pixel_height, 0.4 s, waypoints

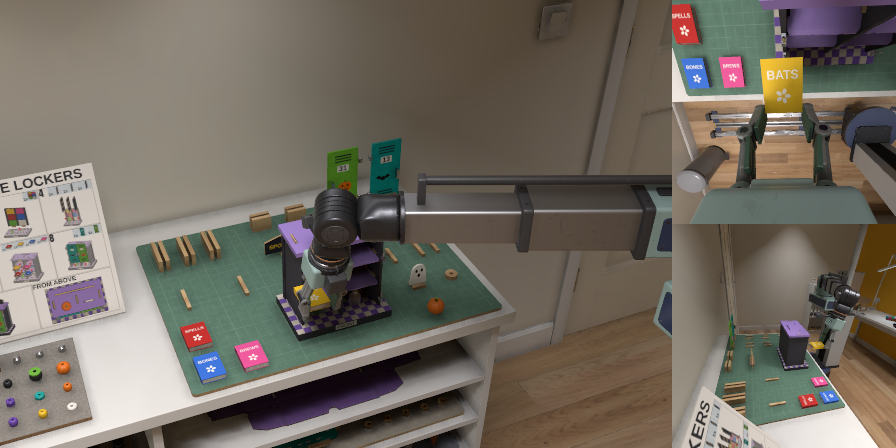R -15 948 1129, -11 96 24, 92 1 40, 45. Base. Camera 1095, 1 57 82, 100 -1 0

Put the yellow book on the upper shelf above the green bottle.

R338289163500501500491 B500500500
